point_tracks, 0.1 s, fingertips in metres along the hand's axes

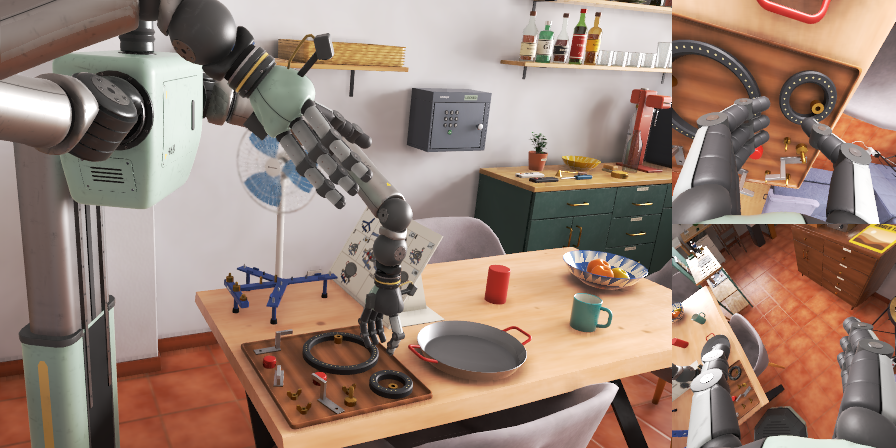R 23 -80 770, 76 62 20, -14 46 -87, 126, tips 0 -75 145, 23 74 147, 0 74 147, -23 74 147. L 109 279 1463, -5 96 29, 57 27 -78, 37, tips 0 30 145, 23 -25 147, 0 -25 147, -23 -25 147. Base. Camera 789, 6 -95 -29
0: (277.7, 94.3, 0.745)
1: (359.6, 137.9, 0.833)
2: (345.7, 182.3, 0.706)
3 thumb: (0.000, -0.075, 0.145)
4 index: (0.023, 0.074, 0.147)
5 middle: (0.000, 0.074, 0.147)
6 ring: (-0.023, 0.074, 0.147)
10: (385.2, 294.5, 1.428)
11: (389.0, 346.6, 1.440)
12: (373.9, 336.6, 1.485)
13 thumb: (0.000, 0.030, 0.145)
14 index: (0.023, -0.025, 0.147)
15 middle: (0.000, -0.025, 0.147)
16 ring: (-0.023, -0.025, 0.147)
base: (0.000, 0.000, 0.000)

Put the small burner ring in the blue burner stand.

0: (277.7, 94.4, 0.745)
1: (359.6, 138.0, 0.833)
2: (345.8, 182.3, 0.706)
10: (385.2, 296.3, 1.429)
11: (388.8, 348.2, 1.443)
12: (374.1, 338.5, 1.485)
13 thumb: (0.000, 0.027, 0.145)
14 index: (0.023, -0.024, 0.147)
